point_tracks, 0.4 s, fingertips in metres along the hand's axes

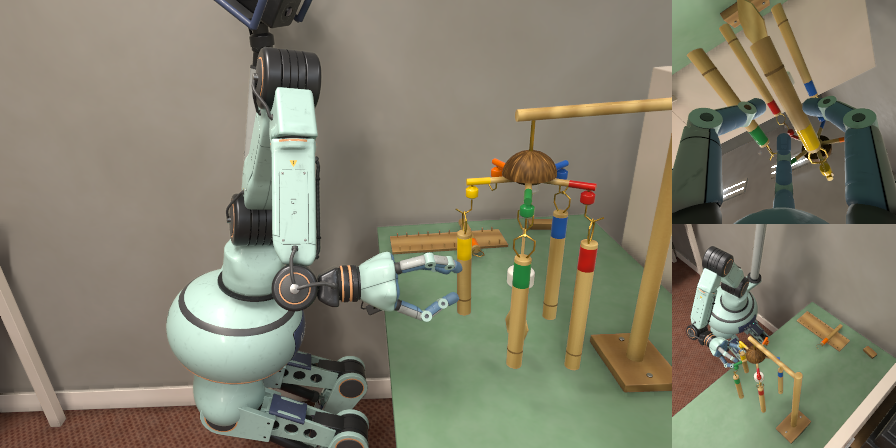R 185 89 800, 100 -4 7, -5 -99 14, 46, tips 0 -30 146, 27 16 146, -27 15 147. Base. Camera 641, -9 -90 -42
0: (375.1, 281.1, 0.792)
1: (449.3, 297.6, 0.796)
2: (446.0, 257.4, 0.805)
3 thumb: (0.000, -0.030, 0.146)
4 index: (0.027, 0.016, 0.146)
5 middle: (-0.027, 0.015, 0.147)
base: (0.000, 0.000, 0.000)

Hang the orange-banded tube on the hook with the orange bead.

0: (359.6, 262.9, 0.820)
1: (425.5, 287.8, 0.840)
2: (428.2, 249.8, 0.845)
4 index: (0.027, 0.015, 0.146)
5 middle: (-0.026, 0.016, 0.147)
